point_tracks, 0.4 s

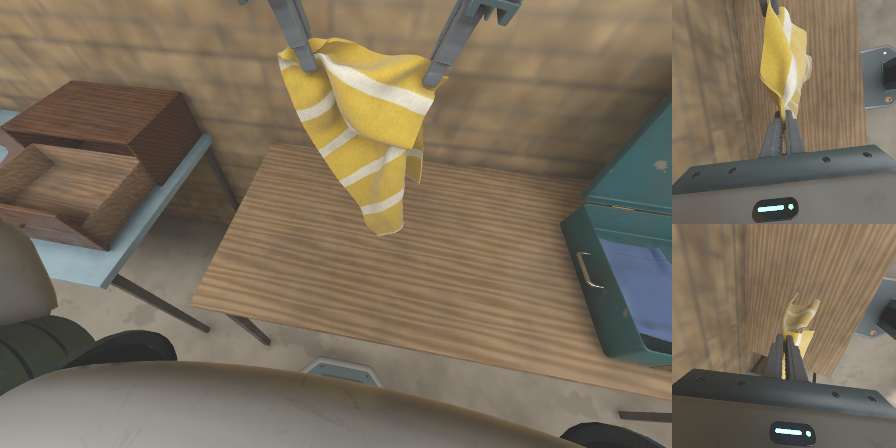R 150 -233 396, -12 31 94, -16 93 -32, 6. L -43 -266 411, 30 37 88, -17 93 -33, 7. Base. Head 10 55. Camera 707, 0 -57 -82
0: (483.7, -20.4, 0.283)
1: (432.0, 66.7, 0.400)
2: (431.4, 79.0, 0.392)
10: (269.3, -36.1, 0.305)
11: (306.7, 63.9, 0.406)
12: (310.0, 52.2, 0.415)
base: (0.000, 0.000, 0.000)
head: (0.175, 0.960)

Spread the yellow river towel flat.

0: (496.6, -40.1, 0.266)
1: (439.1, 56.7, 0.384)
2: (438.6, 70.0, 0.375)
10: (269.8, -47.8, 0.294)
11: (308.2, 58.2, 0.395)
12: (311.6, 46.3, 0.404)
